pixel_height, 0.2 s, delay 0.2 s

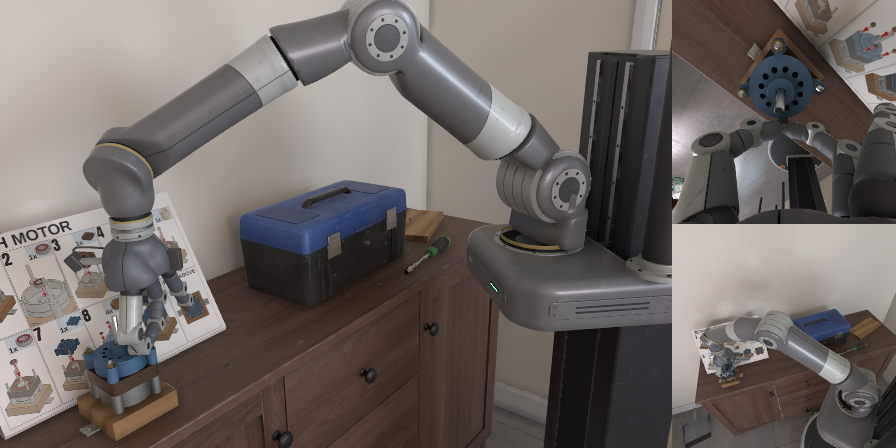R -301 439 786, 0 100 0, 2 0 100, 2, tips 0 -15 159, 30 118 163, 0 11 161, -30 117 163. Base. Camera 555, -1 31 95, 100 3 0

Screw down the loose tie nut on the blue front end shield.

R149341116500532500505t500497500i500502498m500502500r500507494 B500500500
